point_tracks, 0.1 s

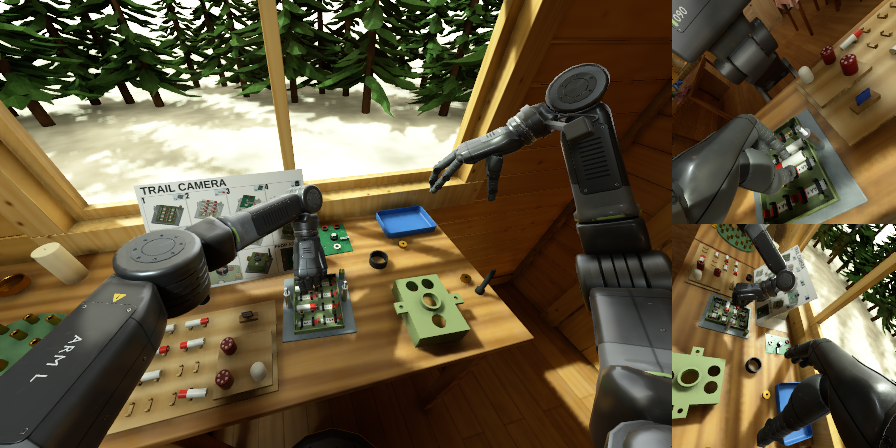R 279 -72 511, -1 76 65, -96 -20 22, 96, tips 15 -12 123, 21 106 124, 4 106 125, -13 107 122, -28 104 102. L -79 160 596, -1 76 65, -15 -64 75, 1, tips 15 -36 124, 16 -59 125, 7 -45 63, -10 -42 56, -22 -42 51. Base. Camera 563, 1 -76 -65
0: (484.4, 136.0, 0.433)
1: (490.2, 195.0, 0.498)
2: (433.7, 186.2, 0.524)
3: (0.015, -0.012, 0.123)
4: (0.021, 0.106, 0.124)
5: (0.004, 0.106, 0.125)
6: (-0.013, 0.107, 0.122)
7: (-0.028, 0.104, 0.102)
10: (300.4, 253.6, 0.519)
11: (304.3, 281.7, 0.604)
12: (304.7, 288.5, 0.588)
13: (0.015, -0.036, 0.124)
14: (0.016, -0.059, 0.125)
15: (0.007, -0.045, 0.063)
16: (-0.010, -0.042, 0.056)
17: (-0.022, -0.042, 0.051)
base: (0.000, 0.000, 0.000)

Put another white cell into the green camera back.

0: (484.6, 136.0, 0.433)
1: (490.3, 195.0, 0.498)
2: (433.8, 186.2, 0.524)
10: (300.7, 258.3, 0.528)
11: (304.5, 285.2, 0.614)
12: (304.9, 291.8, 0.599)
13: (0.017, -0.053, 0.118)
14: (0.019, -0.045, 0.120)
15: (0.007, -0.044, 0.063)
16: (-0.010, -0.042, 0.057)
